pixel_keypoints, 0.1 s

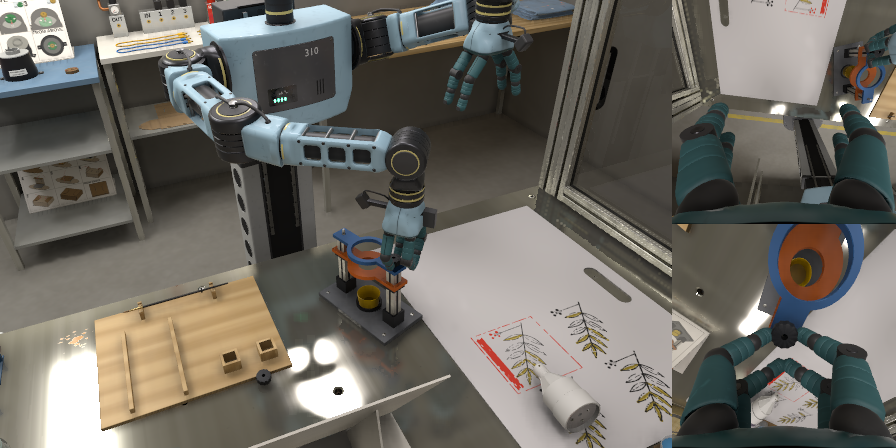R 123 68 985, 4 82 57, 43 -53 73, 20, tips 19 -17 130, 19 19 130, -19 5 126, -19 -5 126. L 275 -246 1014, 4 82 57, -87 31 -38, 112, tips 19 66 131, 19 -66 131, -19 -66 131, -19 66 131. Base. Camera 794, -4 -82 -57

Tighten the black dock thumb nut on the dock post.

R564477492556563504568557482t500523489i500463478m500478485r500522485 L653206500617315500671293500 B500500500
